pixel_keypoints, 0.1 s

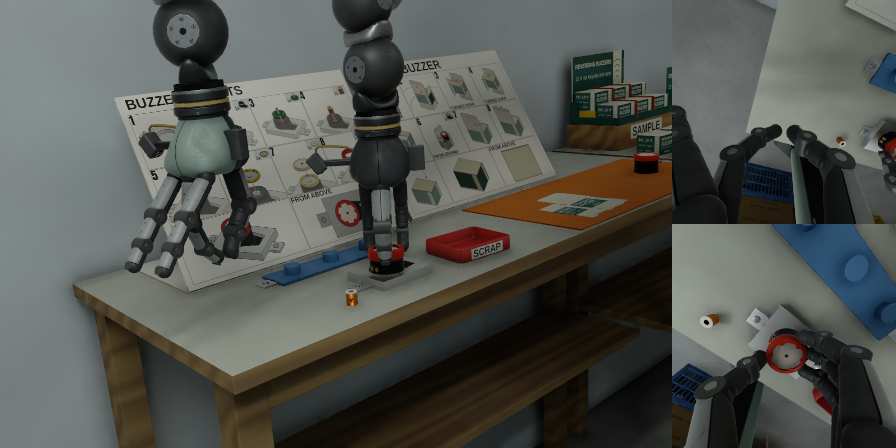R 66 29 954, 8 96 25, 9 -26 96, 43, tips 0 -28 144, 23 24 146, 0 33 147, -23 23 145. L -127 26 797, 10 96 25, 58 -26 77, 4, tips 0 12 145, 23 -103 129, 0 -10 147, -23 -103 129. Base. Camera 318, -9 -96 -25

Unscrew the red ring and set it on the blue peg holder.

R543398502557537509542525492t500513496i500496499m500486497r500497499 L371374500395527502378539498t500500500i500500499m500500500r500500499 B500500500
